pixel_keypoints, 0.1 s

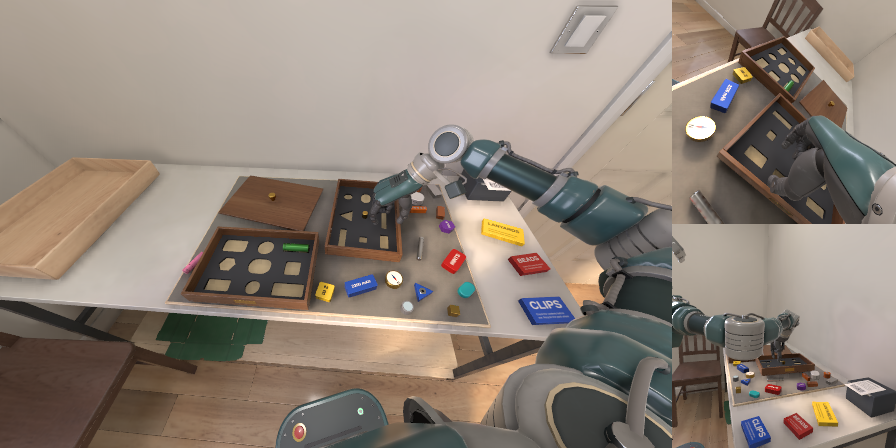R 133 -10 578, 6 65 76, -100 6 4, 29, tips 15 15 124, 15 76 125, 6 44 74, -10 40 66, -21 39 59. Base. Head -14 49. Camera 515, 0 -66 -76

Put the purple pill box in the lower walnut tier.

R581433513579487513563489510t500502500i500500500r500500500l500500500 B500500500 E501500
